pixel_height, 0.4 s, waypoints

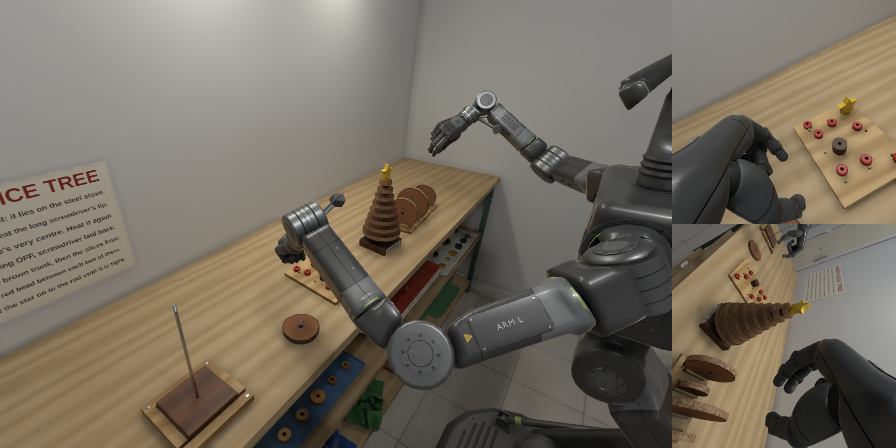R 373 343 1245, -41 85 32, -71 -8 -70, 28, tips 15 25 124, 24 68 125, 6 68 125, -10 40 66, -22 39 60. L -59 482 723, 29 92 26, 69 -1 -73, 26, tips 15 -18 124, 16 -75 125, 6 -43 74, -10 -40 66, -22 -39 60. Base. Camera 646, 1 46 89, 100 -2 0

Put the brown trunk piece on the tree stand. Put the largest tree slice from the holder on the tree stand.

R433159268508477496500 L320242160502500499500
